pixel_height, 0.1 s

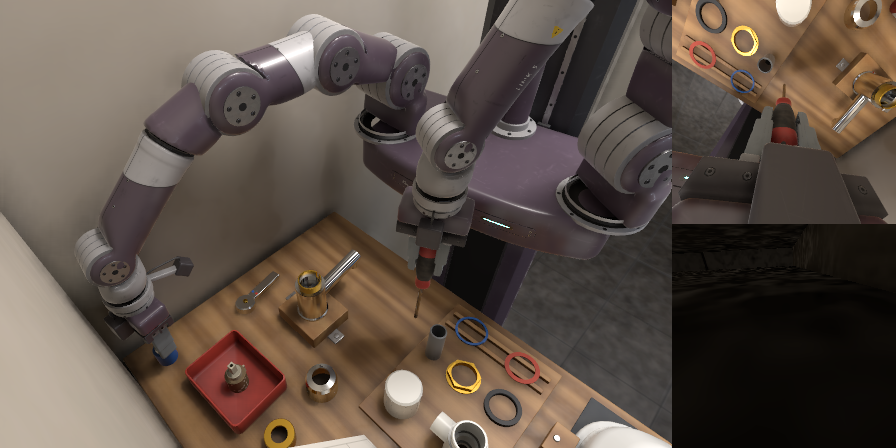R -324 666 382, 0 100 0, -79 0 61, 36. L 123 520 428, 0 100 0, -94 0 34, 29. Base. Camera 725, -2 71 70, 100 3 0

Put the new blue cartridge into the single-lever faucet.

R158340059500500500464 L425260206500500500471 B500500500
